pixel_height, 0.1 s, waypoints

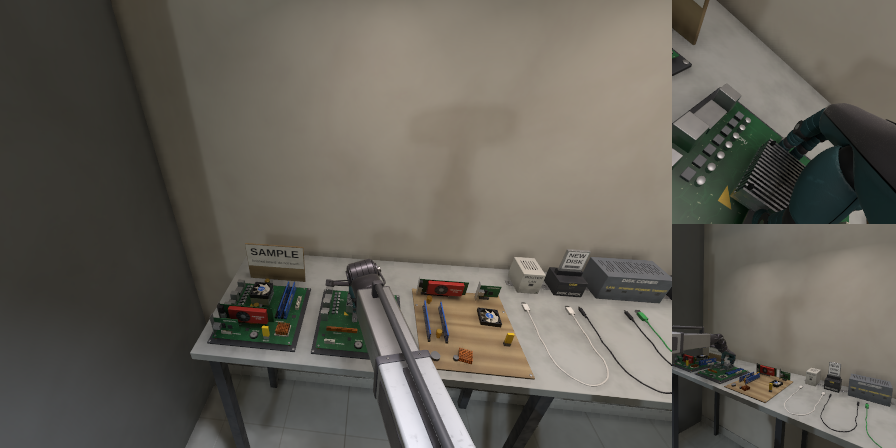R 65 740 752, 0 100 0, 11 0 99, 57, tips 15 10 123, 24 83 123, 6 83 123, -8 29 65, -17 31 57. Base. Camera 782, 0 52 85, 100 0 0

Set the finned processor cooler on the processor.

R355299042501501500506t500496499i500504500m500504500r500500501l501500501 B500500500
